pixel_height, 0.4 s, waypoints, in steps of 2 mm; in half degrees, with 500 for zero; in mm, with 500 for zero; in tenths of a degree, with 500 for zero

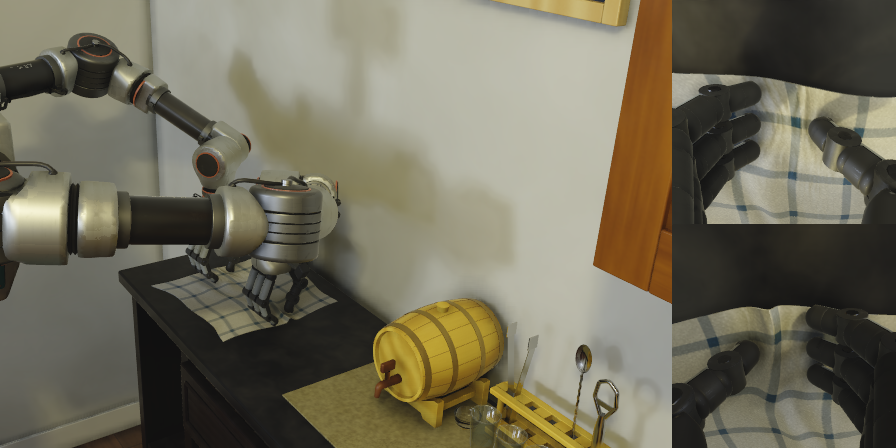R -81 762 1347, 0 100 0, -79 0 -62, 31, tips 0 -26 145, 23 23 146, 0 23 147, -23 23 147. L -210 762 1507, 0 100 0, 79 0 62, 32, tips 0 26 145, 23 -24 146, 0 -24 146, -23 -24 146. Base. Camera 1685, 1 40 92, 100 -4 0

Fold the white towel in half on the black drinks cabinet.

R277309460500500500486t500507500i500495500m500493500r500493500 L218268460500500500489t500494500i500506500m500506500r500506500 B500500500
